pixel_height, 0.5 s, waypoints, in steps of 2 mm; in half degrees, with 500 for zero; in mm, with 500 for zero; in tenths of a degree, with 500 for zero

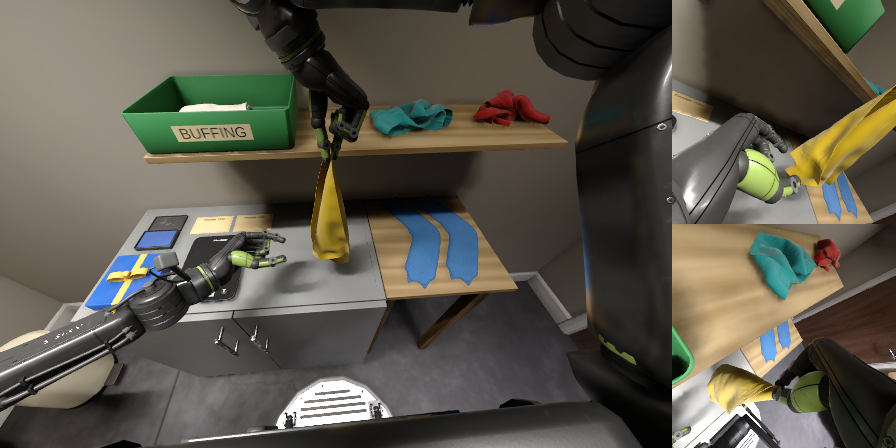R -6 201 342, -8 97 -23, 90 17 41, 0, tips 14 38 125, 17 51 125, 6 45 63, -10 43 56, -22 42 51. L -124 406 289, 96 24 17, 17 0 -98, 20, tips 15 -22 125, 15 -72 125, 6 -43 75, -10 -40 66, -21 -39 60. Base. Camera 1380, 0 74 67, 100 0 0

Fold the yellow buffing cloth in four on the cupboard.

R331151590500500500500t502516495i502487495m500500501r500500500l501499500 L296257485504474488501t500500500i500501500m500500500r500500500l500500500 B500500500
